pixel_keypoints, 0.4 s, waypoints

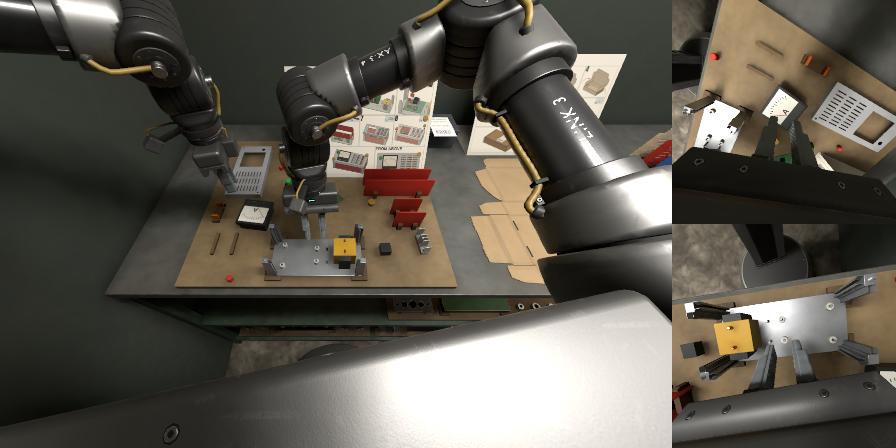R -49 22 540, 2 78 63, -100 7 -5, 23. L -241 -94 528, 0 57 82, -26 -79 56, 19. Base. Head -11 55. Camera 544, 0 -57 -82

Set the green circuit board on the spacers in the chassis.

R473382648486433671470441655 L371368502395428505395448498 B500500500
